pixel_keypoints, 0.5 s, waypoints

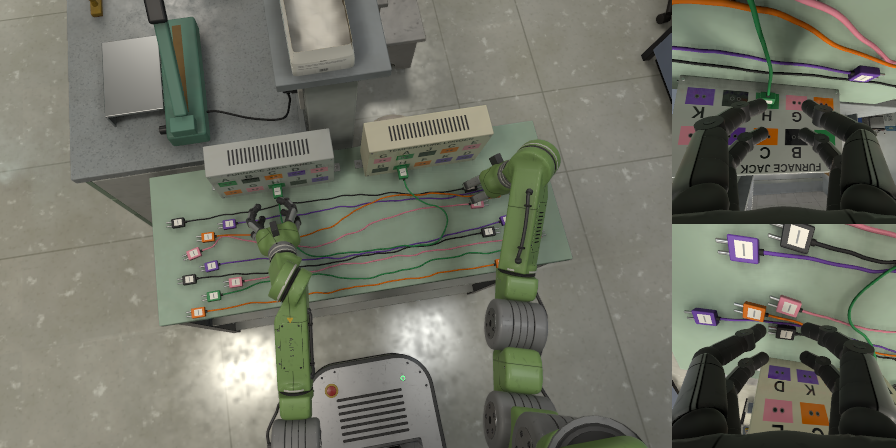R 355 -89 1152, -7 9 99, -92 39 -10, 37, tips 18 -26 147, 18 26 147, -18 26 146, -18 -27 146. L -152 -30 1128, -25 -59 76, -95 30 -8, 36, tips 18 26 147, 18 -26 147, -18 -26 146, -18 26 147. Base. Camera 2014, 0 -25 -97

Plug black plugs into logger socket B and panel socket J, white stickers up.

R664452497658442495632446498t500500500i500500500m500500500r500499500 L432534487405509491429487495i500500500m500500501r500500500 B500500500
